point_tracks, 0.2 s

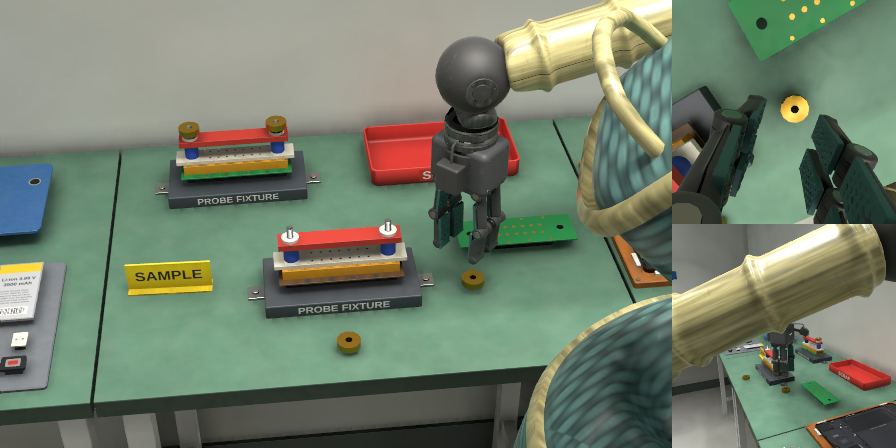R 164 14 1414, 3 79 61, 76 37 -53, 40. Camera 963, -3 -79 -61
0: (468.8, 155.0, 1.341)
1: (445.5, 225.1, 1.430)
2: (484.6, 243.2, 1.398)

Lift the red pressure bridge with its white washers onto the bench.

0: (446.9, 129.4, 1.319)
1: (428.0, 199.9, 1.411)
2: (459.9, 222.4, 1.373)
